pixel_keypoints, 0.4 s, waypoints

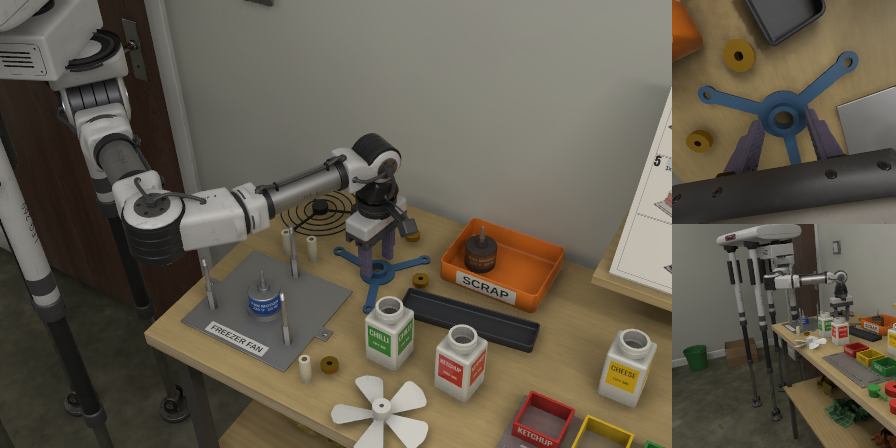R 74 66 1421, 4 77 64, -66 50 -56, 49. Base. Camera 998, -5 -76 -64

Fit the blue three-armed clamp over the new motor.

R539485507552547506528577506 B500500500
